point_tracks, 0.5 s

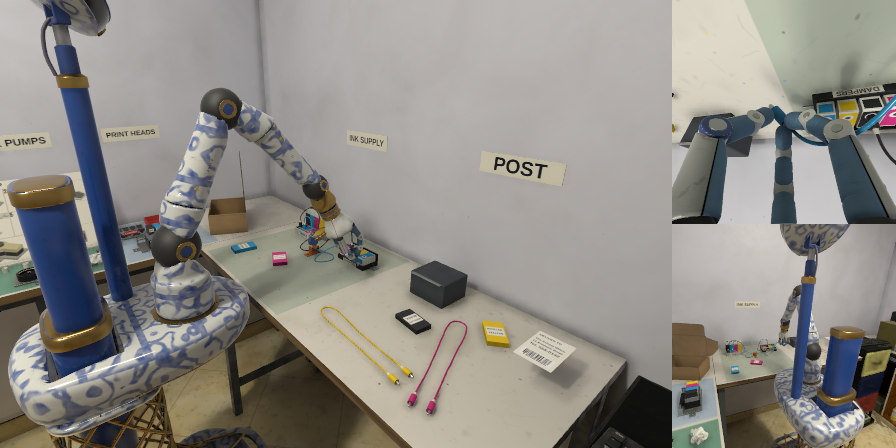R 57 93 1189, 46 79 41, 11 -51 86, 10, tips 0 -21 147, 9 4 145, -8 4 145. Base. Camera 602, 0 -93 -36
0: (335.6, 222.5, 1.140)
1: (352.9, 255.7, 1.176)
2: (353.5, 250.2, 1.202)
3: (0.000, -0.021, 0.147)
4: (0.009, 0.004, 0.145)
5: (-0.008, 0.004, 0.145)
base: (0.000, 0.000, 0.000)

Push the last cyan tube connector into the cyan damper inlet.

0: (341.5, 221.7, 1.148)
1: (357.6, 246.0, 1.223)
2: (359.6, 240.7, 1.233)
4: (-0.003, 0.004, 0.140)
5: (0.006, 0.001, 0.137)
